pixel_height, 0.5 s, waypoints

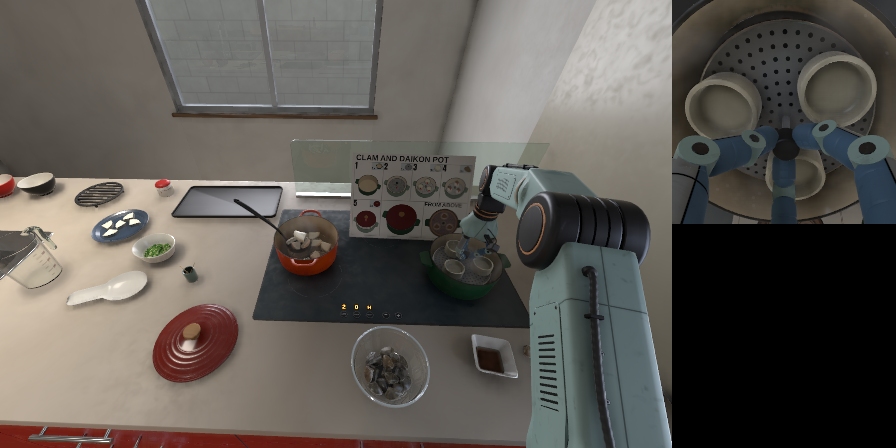R 392 617 564, 0 100 -1, -85 0 52, 13, tips 0 -13 145, 14 8 146, -12 7 145. Base. Camera 719, 0 66 75, 100 0 0

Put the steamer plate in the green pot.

R466253101500500500487t502520488i476481481m518490488 B500500500
